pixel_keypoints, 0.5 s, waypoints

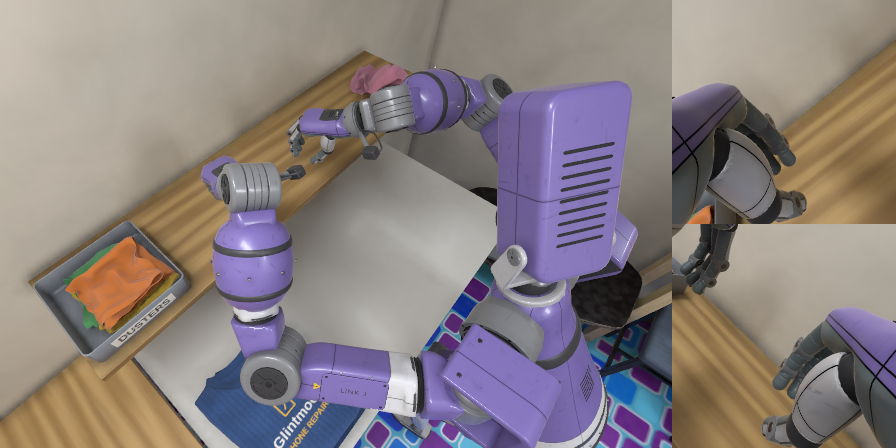R -64 -149 759, -34 43 84, -89 -44 -13, 25, tips 15 27 125, 21 66 125, 4 67 125, -13 67 121. L -197 -55 698, -13 41 90, 63 74 -25, 24, tips 15 -27 125, 21 -66 125, 4 -67 125, -13 -67 122. Base. Camera 1826, 0 -56 -83

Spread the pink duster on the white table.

R486338499476401499461390500t500500500i500501500m500500500 L391406499t500500500i500500500m500500501r501500500 B499415501
